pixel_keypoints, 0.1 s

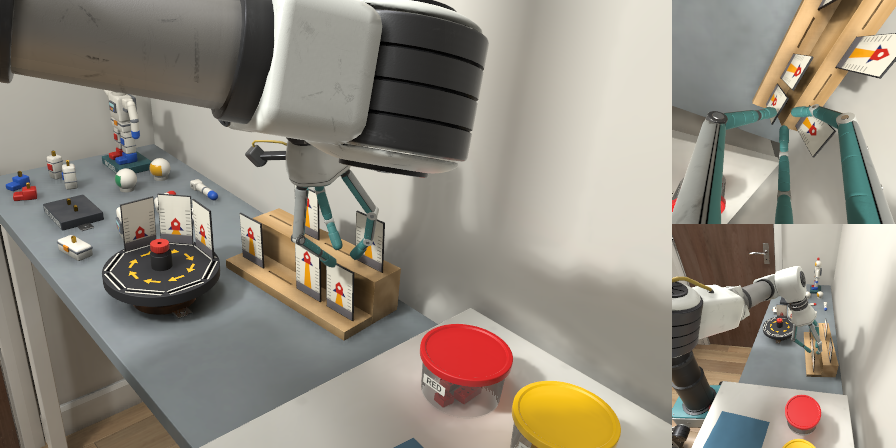R 7 40 945, 19 74 64, 67 -57 46, 25, tips 0 -19 199, 16 10 200, -16 10 200. Base. Camera 583, 4 -89 -45

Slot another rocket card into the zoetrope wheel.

R487445502492559501515527503t500500501i501500500m500500500 B500500500
